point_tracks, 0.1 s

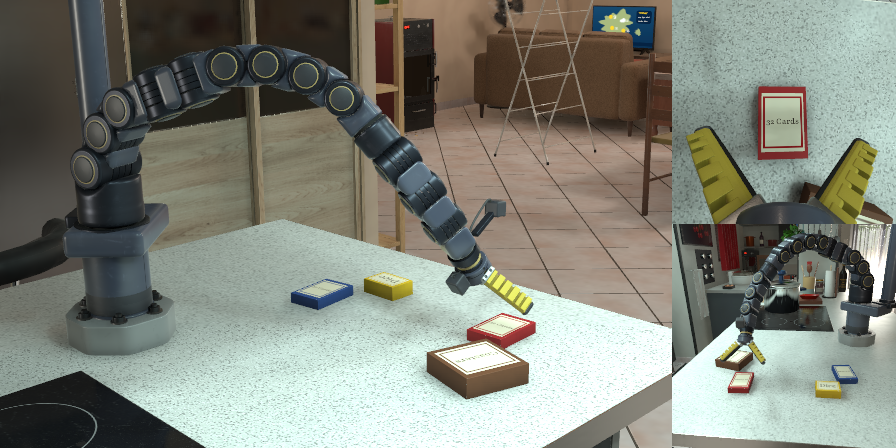R 234 111 1406, 49 65 58, 64 19 -75, 88. Camera 1455, -3 -96 -27
0: (459.2, 246.6, 1.336)
1: (465.6, 289.1, 1.446)
2: (521.1, 307.1, 1.366)

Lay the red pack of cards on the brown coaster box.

0: (465.4, 251.5, 1.336)
1: (466.1, 293.4, 1.448)
2: (525.6, 310.0, 1.373)
